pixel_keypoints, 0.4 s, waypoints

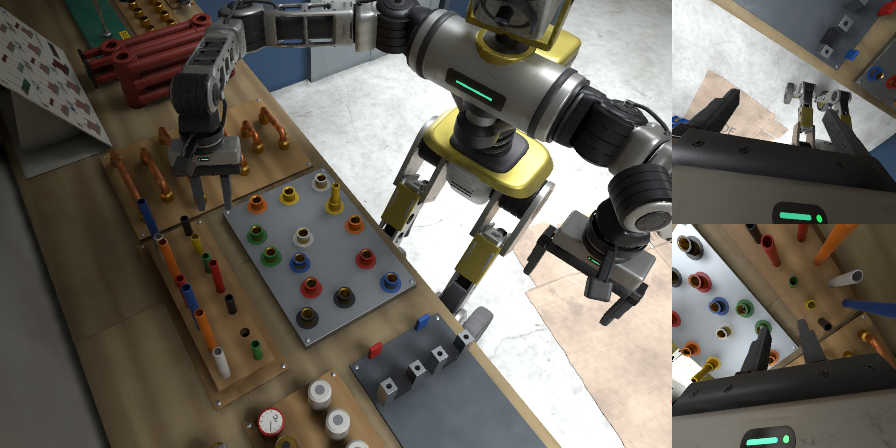R -216 -39 920, -1 76 65, -100 5 -7, 36. L 333 95 739, -4 59 80, -75 -55 37, 110. Base. Camera 1682, 4 -59 -81

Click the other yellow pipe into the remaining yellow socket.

R347421519370503516341497523 L767527499 B500500500
